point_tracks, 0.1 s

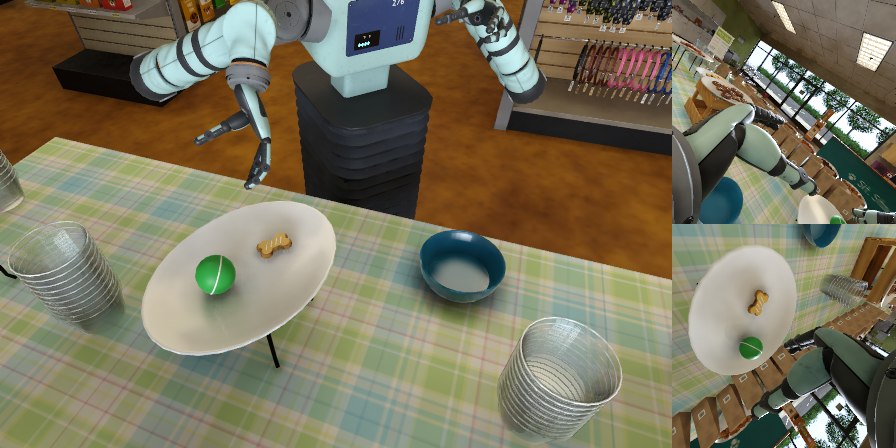R -169 -95 649, -65 76 -4, 75 65 9, 81, tips 13 -10 103, 18 89 104, 3 90 105. L 216 -332 711, -73 53 -42, -67 -46 58, 81, tips 13 10 103, 18 -89 104, 3 -89 105. Camera 723, -3 -70 -71
0: (275.9, 102.1, 0.653)
1: (198.8, 138.8, 0.644)
2: (250.0, 182.4, 0.654)
3: (0.013, -0.010, 0.103)
4: (0.018, 0.089, 0.104)
5: (0.003, 0.090, 0.105)
10: (504.0, 2.9, 0.762)
11: (439.2, 19.8, 0.740)
12: (490.1, 31.4, 0.682)
13: (0.013, 0.010, 0.103)
14: (0.018, -0.089, 0.104)
15: (0.003, -0.089, 0.105)

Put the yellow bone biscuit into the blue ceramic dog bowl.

0: (285.2, 108.3, 0.640)
1: (219.6, 154.2, 0.674)
2: (264.9, 192.0, 0.650)
10: (504.0, 3.0, 0.762)
11: (439.2, 19.7, 0.740)
12: (490.1, 31.3, 0.682)
